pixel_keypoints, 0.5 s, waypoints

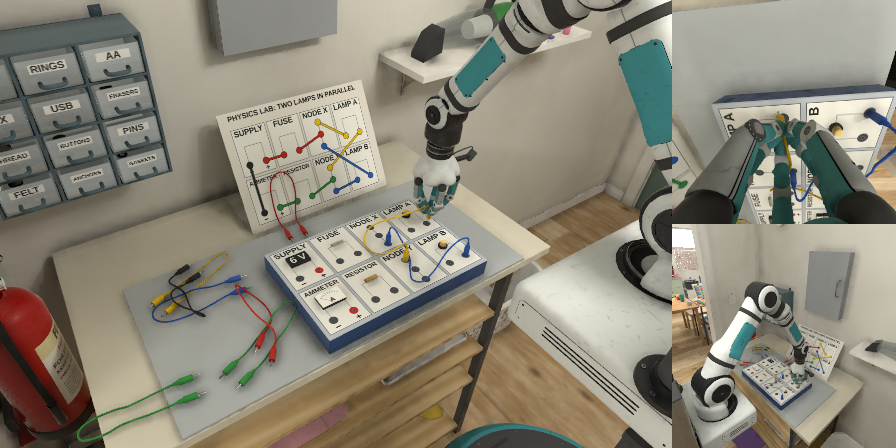R 224 -40 1171, -1 77 64, -43 57 -70, 5, tips 0 -11 148, 8 -3 146, 5 8 148, -10 7 148, -9 -4 147. Base. Camera 811, 1 -77 -63

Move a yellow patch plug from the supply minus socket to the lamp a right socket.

R600409505594468504592474509t500505497i495503496m492489492r508485490l503503498 B500500500
